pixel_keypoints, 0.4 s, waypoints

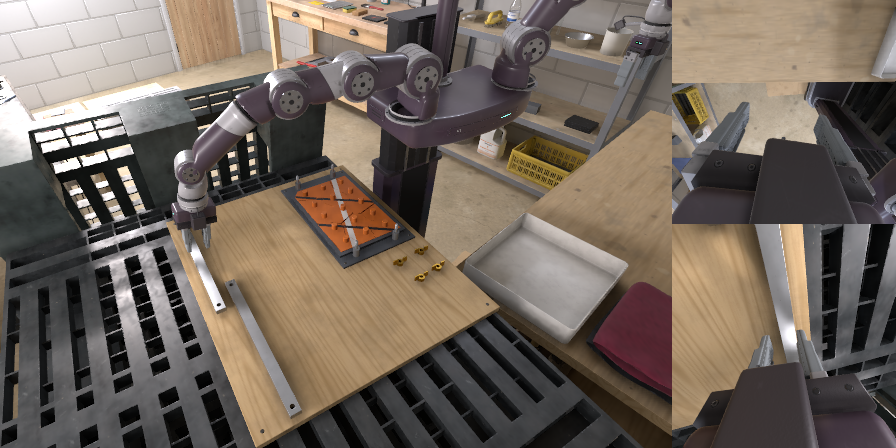R -358 51 1046, -12 80 59, -86 21 -47, 36. L 878 -434 1202, 2 76 65, -87 34 -37, 94. Base. Camera 1672, -1 -76 -65

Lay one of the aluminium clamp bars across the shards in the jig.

R360487494374539494353548494 L812218501780287500803276501 B500500500
